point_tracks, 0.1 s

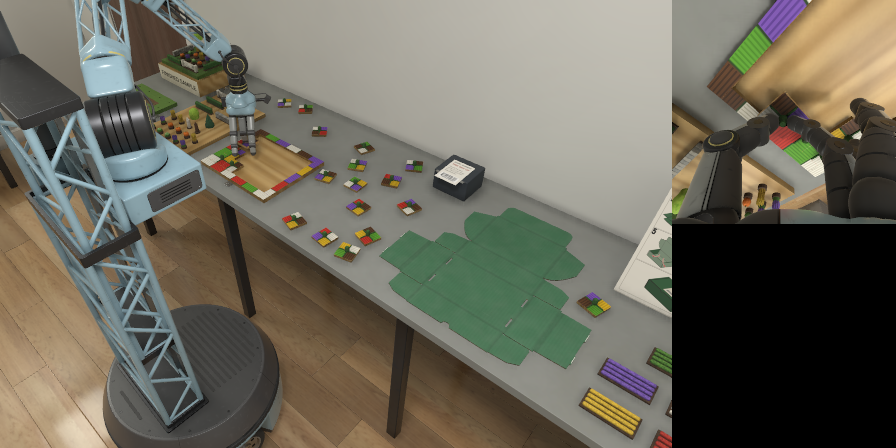R -320 -315 1783, 3 75 66, 4 66 -75, 9, tips 0 -19 175, 30 95 176, 0 14 177, -30 108 171. Base. Camera 999, -2 -75 -66
0: (240.6, 104.7, 1.703)
1: (246.1, 133.0, 1.793)
2: (245.3, 137.2, 1.772)
3: (0.000, -0.019, 0.175)
4: (0.030, 0.095, 0.176)
5: (0.000, 0.014, 0.177)
6: (-0.030, 0.108, 0.171)
base: (0.000, 0.000, 0.000)

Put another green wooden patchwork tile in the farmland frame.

0: (240.5, 105.7, 1.705)
1: (245.8, 134.6, 1.792)
2: (245.3, 137.6, 1.777)
3: (0.000, -0.013, 0.173)
4: (0.030, 0.094, 0.176)
5: (0.000, 0.002, 0.173)
6: (-0.030, 0.109, 0.170)
